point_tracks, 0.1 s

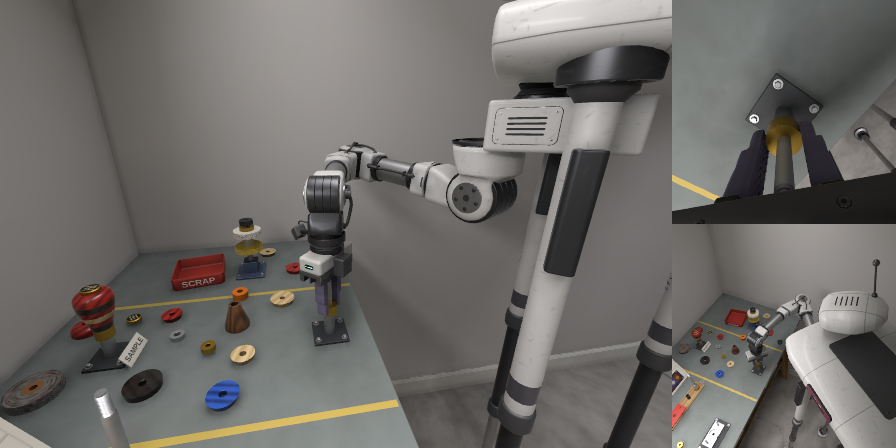R -14 159 600, 2 94 34, 54 -29 79, 31. Base. Camera 421, -2 -94 -33
0: (326.0, 247.5, 0.560)
1: (320.6, 309.1, 0.580)
2: (334.8, 296.3, 0.620)
base: (0.000, 0.000, 0.000)

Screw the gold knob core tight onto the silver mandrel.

0: (325.9, 247.2, 0.561)
1: (319.4, 305.4, 0.591)
2: (336.0, 299.0, 0.610)
